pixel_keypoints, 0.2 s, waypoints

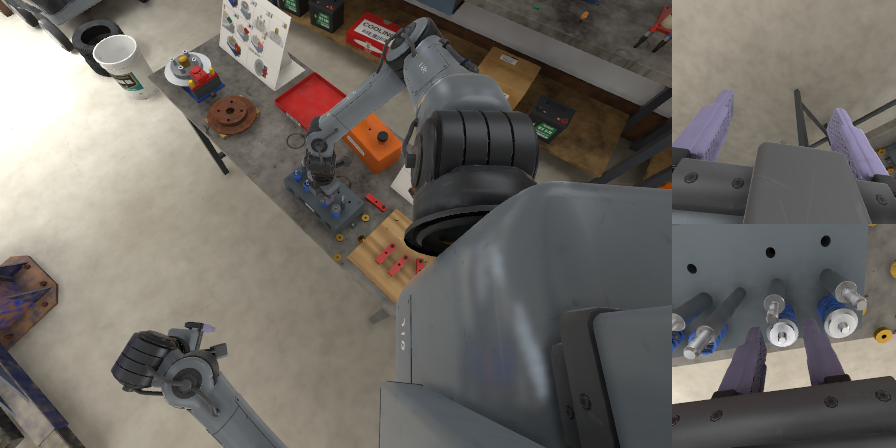R -38 -95 992, 0 38 93, 71 65 -27, 38. L -301 291 657, 0 38 93, 9 -92 37, 94. Base. Head -85 68. Camera 1020, 0 -37 -93

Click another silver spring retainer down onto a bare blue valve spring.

R490419463 L339695500
